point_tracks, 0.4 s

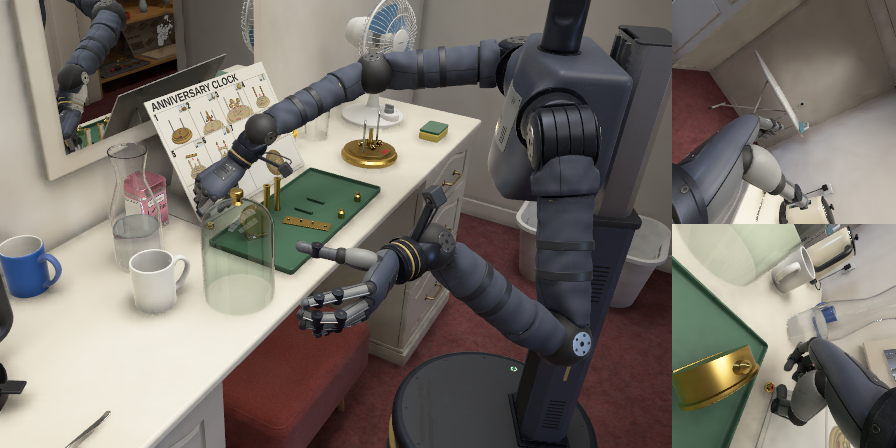R -277 -20 1426, -34 68 65, -58 39 -72, 11, tips 17 28 106, 18 66 108, 7 43 74, -10 40 66, -22 40 59. L -37 66 817, -98 -9 -18, -10 -59 80, 96, tips 15 12 123, 21 -106 124, 4 -106 125, -13 -107 122, -28 -104 102. Camera 762, 5 -86 -51
0: (223.6, 174.9, 1.348)
1: (216.4, 211.4, 1.437)
2: (206.4, 216.7, 1.415)
3: (0.017, 0.028, 0.106)
4: (0.018, 0.066, 0.108)
5: (0.007, 0.043, 0.074)
6: (-0.010, 0.040, 0.066)
7: (-0.022, 0.040, 0.059)
10: (395.6, 281.4, 0.839)
11: (303.3, 246.5, 0.863)
12: (308.7, 306.2, 0.771)
13: (0.015, 0.012, 0.123)
14: (0.021, -0.106, 0.124)
15: (0.004, -0.106, 0.125)
16: (-0.013, -0.107, 0.122)
17: (-0.028, -0.104, 0.102)

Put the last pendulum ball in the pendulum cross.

0: (224.2, 179.9, 1.365)
1: (214.5, 214.4, 1.454)
2: (205.0, 219.8, 1.431)
6: (-0.011, 0.040, 0.066)
7: (-0.021, 0.039, 0.060)
10: (395.5, 281.4, 0.839)
11: (303.2, 246.5, 0.863)
12: (308.7, 306.3, 0.771)
